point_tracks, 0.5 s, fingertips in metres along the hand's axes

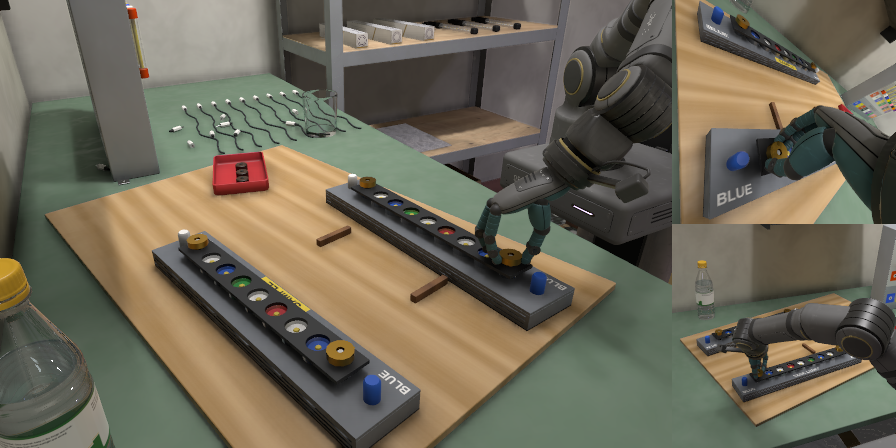R 217 38 642, 3 88 47, -98 -7 20, 21, tips 12 21 105, 18 54 106, 3 54 105. Base. Camera 411, -3 -88 -47
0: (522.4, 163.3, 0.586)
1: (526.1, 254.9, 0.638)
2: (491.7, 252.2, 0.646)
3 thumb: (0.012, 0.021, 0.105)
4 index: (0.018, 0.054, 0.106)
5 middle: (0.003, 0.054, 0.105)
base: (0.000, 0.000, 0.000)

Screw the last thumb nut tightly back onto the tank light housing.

0: (523.0, 163.4, 0.586)
1: (518.2, 257.5, 0.634)
2: (499.3, 249.4, 0.652)
3 thumb: (0.013, 0.033, 0.102)
4 index: (0.017, 0.046, 0.103)
5 middle: (0.003, 0.049, 0.103)
